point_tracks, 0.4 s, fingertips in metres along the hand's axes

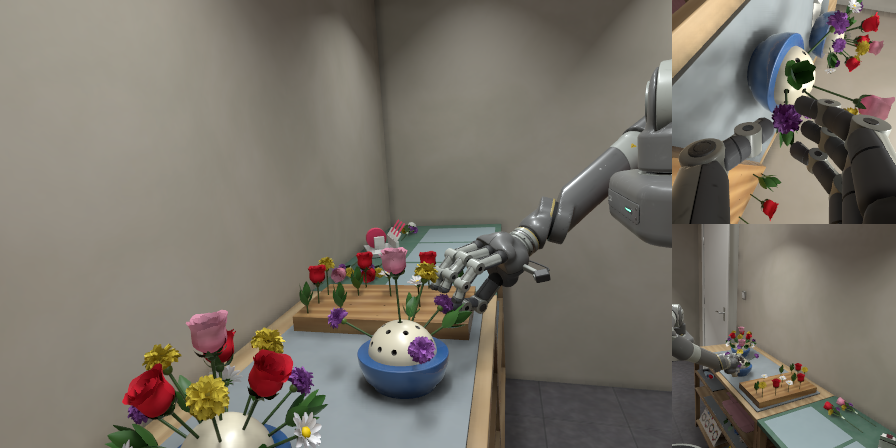R 223 137 887, -81 52 -28, -36 -80 -48, 31, tips 0 -24 175, 30 20 176, 0 30 179, -30 19 177. Base. Camera 426, -9 -98 -16
0: (496.8, 260.7, 0.920)
1: (455.2, 304.6, 0.899)
2: (448.9, 285.2, 0.875)
3 thumb: (0.000, -0.024, 0.175)
4 index: (0.030, 0.020, 0.176)
5 middle: (0.000, 0.030, 0.179)
6 ring: (-0.030, 0.019, 0.177)
base: (0.000, 0.000, 0.000)

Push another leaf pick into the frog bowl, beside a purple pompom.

0: (466.0, 237.0, 0.966)
1: (428.1, 283.7, 0.964)
2: (422.2, 265.2, 0.915)
3 thumb: (0.000, -0.036, 0.175)
4 index: (0.030, 0.033, 0.178)
5 middle: (0.000, 0.037, 0.178)
6 ring: (-0.030, 0.033, 0.178)
